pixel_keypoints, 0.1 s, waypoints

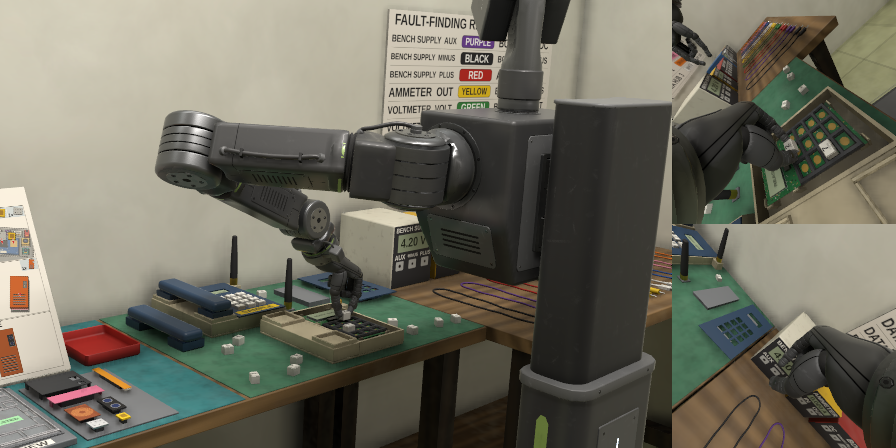R 200 -14 1833, -5 98 21, -81 -17 57, 8, tips 13 25 104, 13 55 105, 5 36 62, -8 34 55, -18 32 50. L 14 154 1582, -5 98 21, -72 11 -69, 5, tips 13 -28 105, 13 -53 105, 5 -37 56, -8 -35 50, -18 -34 45. Base. Camera 526, 5 -98 -21

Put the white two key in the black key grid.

R600403500600490501590487499t500501500i500499500m500500500r500500499l500500499 L511531500503630502511627499t500494498i500506498m500500500r500500500l500500500 B500500500
